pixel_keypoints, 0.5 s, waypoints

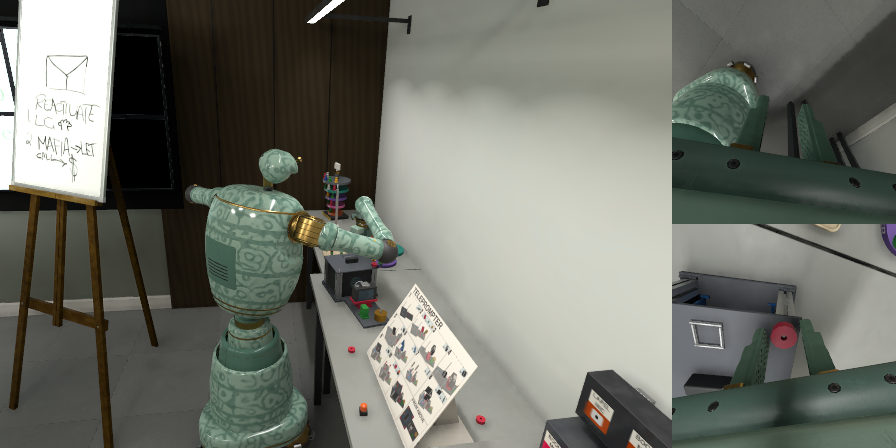R 114 118 1908, -5 94 35, 76 -19 62, 34. L -411 112 2156, -5 94 34, 77 -18 62, 32. Base. Camera 919, 4 -94 -35

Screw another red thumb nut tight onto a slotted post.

R526500500523539502526535498 L419498500424529500415533500 B500500500
